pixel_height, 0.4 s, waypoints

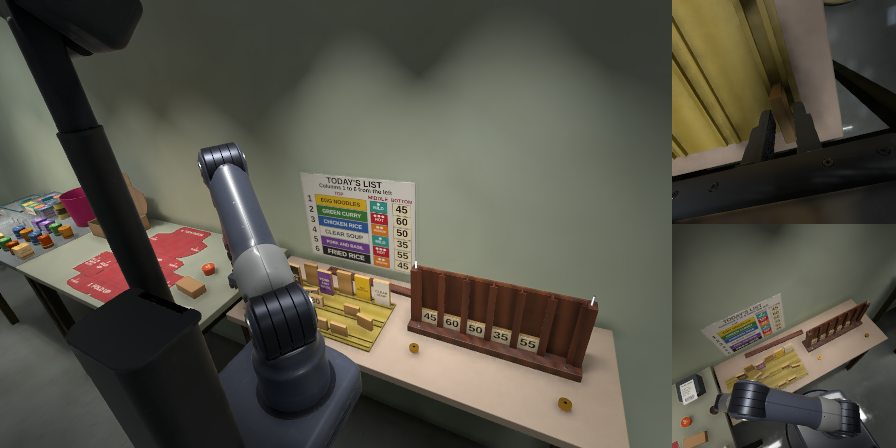R -359 727 923, 0 100 1, -50 1 -87, 22. Base. Camera 764, -5 46 89, 99 11 0

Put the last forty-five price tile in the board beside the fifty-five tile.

R252296037500500500478 B500500500
